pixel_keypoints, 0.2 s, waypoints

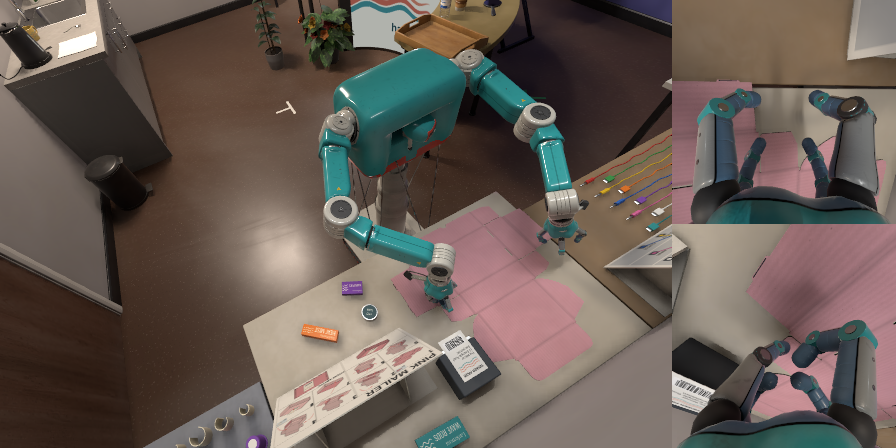R 312 234 990, 18 65 74, 90 -41 15, 6, tips 0 0 123, 19 0 91, 0 19 91, -19 0 91. L 725 53 1035, 47 52 71, 85 -6 -53, 70, tips 0 43 123, 41 0 123, 0 -41 123, -41 0 123. Base. Camera 1035, -11 -56 -82

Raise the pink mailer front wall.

R600591499594625496603618498t500500499i500500500m500500500r500500500 L722495509739522506710525504t500498500i499500500m500501500r501500500 B500500500
